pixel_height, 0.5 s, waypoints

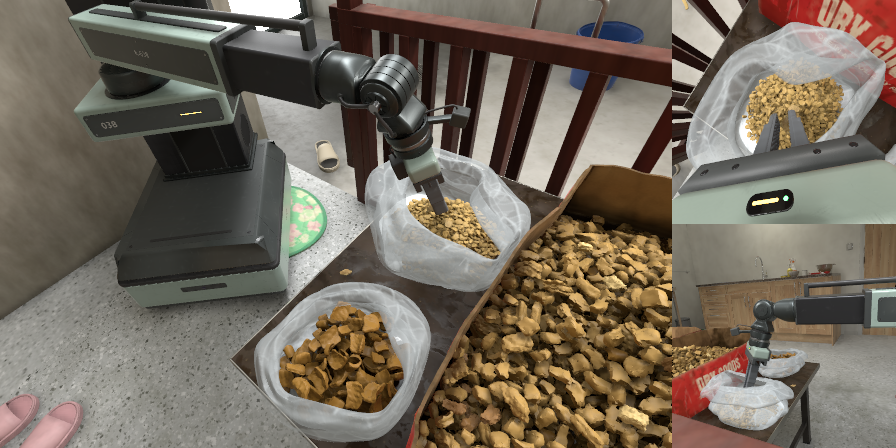R 132 497 509, 34 94 3, 8 0 -100, 17. Camera 582, -9 72 69, 99 12 0

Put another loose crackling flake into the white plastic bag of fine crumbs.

R442201078499499509517
